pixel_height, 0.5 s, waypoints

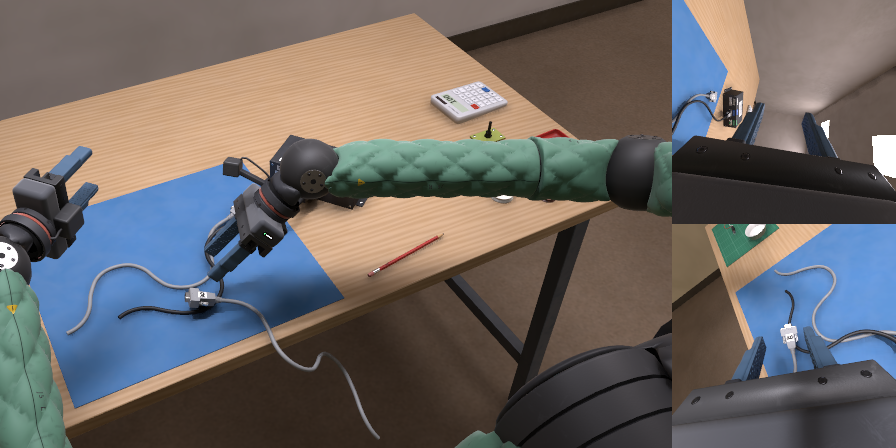R -166 845 824, -69 68 -25, -21 14 97, 54. L -337 686 836, 30 3 95, 5 -100 2, 54. Camera 948, 2 68 73, 100 -2 0

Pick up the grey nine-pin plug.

R209271079500500500500 L081175261500497500500
